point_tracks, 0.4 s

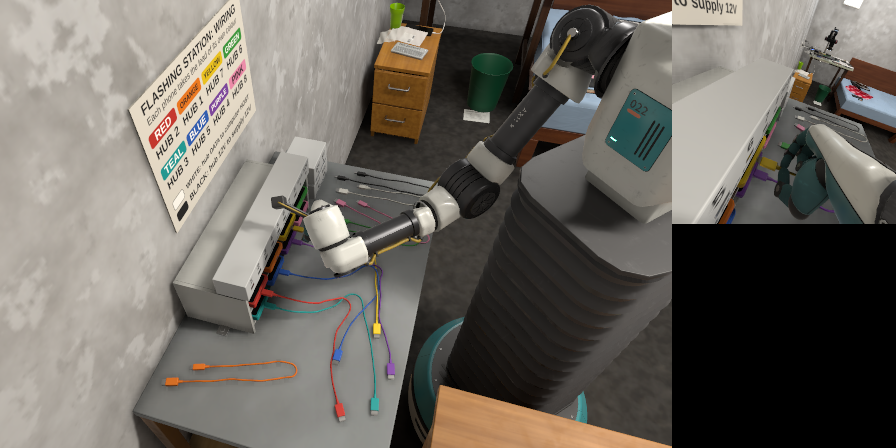R -66 19 1147, -34 51 79, 31 -73 60, 0, tips 17 38 106, 19 52 108, 7 45 63, -10 43 56, -22 41 51. Base. Camera 1768, 0 -65 -76
0: (323.3, 203.5, 1.052)
1: (305.5, 234.4, 1.141)
2: (308.5, 228.0, 1.154)
3: (0.017, 0.038, 0.106)
4: (0.019, 0.052, 0.108)
5: (0.007, 0.045, 0.063)
6: (-0.010, 0.043, 0.056)
7: (-0.022, 0.041, 0.051)
base: (0.000, 0.000, 0.000)

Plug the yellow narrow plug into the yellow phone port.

0: (319.1, 201.6, 1.053)
1: (301.5, 232.6, 1.142)
2: (304.6, 226.2, 1.154)
3: (0.019, 0.052, 0.097)
4: (0.022, 0.038, 0.098)
5: (0.007, 0.046, 0.063)
